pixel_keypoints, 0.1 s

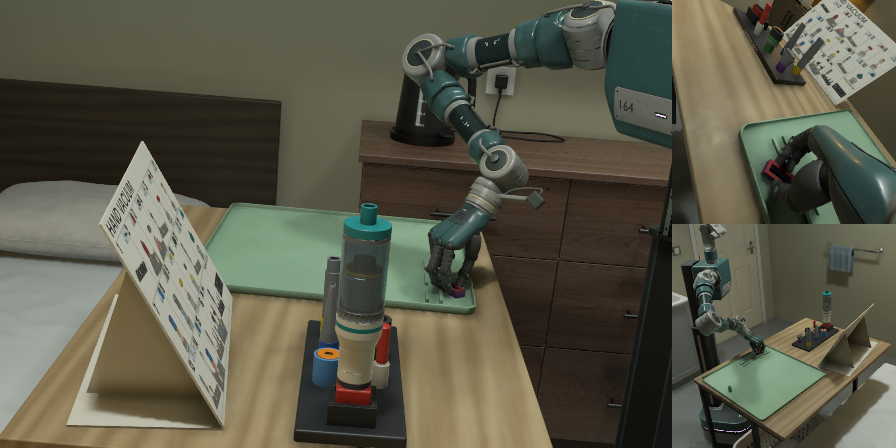R 207 105 1663, -8 95 30, -82 11 -57, 15, tips 15 33 124, 23 64 125, 5 63 123, -10 41 57, -21 41 52. Base. Camera 615, 7 -95 -31

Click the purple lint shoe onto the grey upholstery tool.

R623479496620574495612578499t502525490i498489496m500490496r499501499l500500500 B500500500
